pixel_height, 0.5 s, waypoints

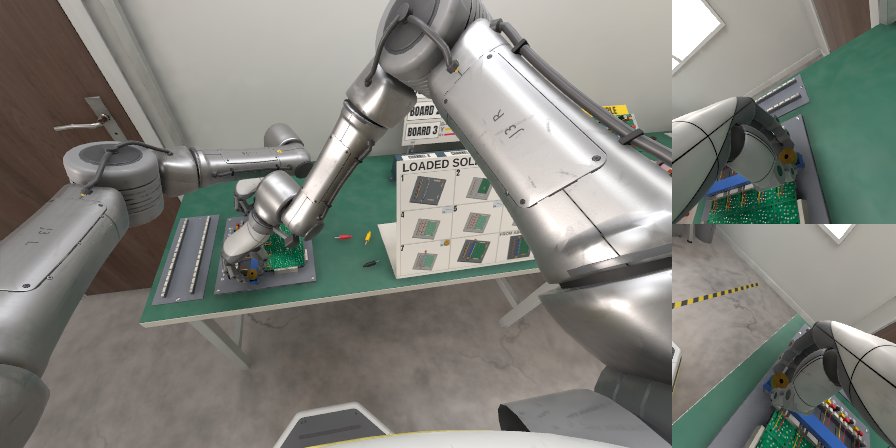R -202 551 327, 0 100 0, -93 0 -36, 19, tips 16 32 134, 26 67 135, 7 67 135, -11 43 66. L -234 551 544, 0 100 0, 93 0 37, 19, tips 16 -33 134, 26 -68 135, 7 -67 134, -11 -44 66. Base. Camera 597, 0 75 66, 100 0 0

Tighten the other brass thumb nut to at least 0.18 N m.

R251272047500602500485t501511497i499496498m500497499r500502495 L256208047500602501485t500490497i499504499m500502499r500499495 B500500501
